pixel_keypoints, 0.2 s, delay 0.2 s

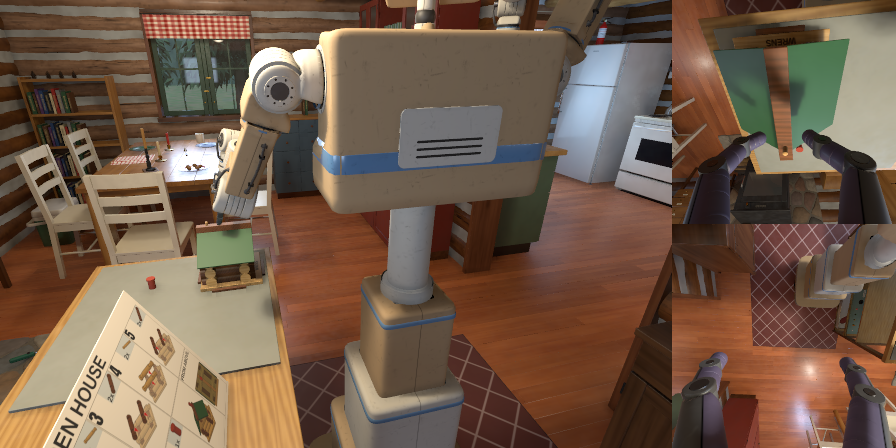R 469 -371 1071, 1 92 40, -97 10 -22, 126, tips 0 -74 146, 0 74 147. L -355 -23 1132, -27 90 35, 20 41 -89, 41, tips 0 29 146, 0 -28 146. Base. Camera 635, -1 -92 -40

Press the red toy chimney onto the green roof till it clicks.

R666241499680308499637309499i500500500 L358436463350498466358484476t500500500i500499500 B500500500
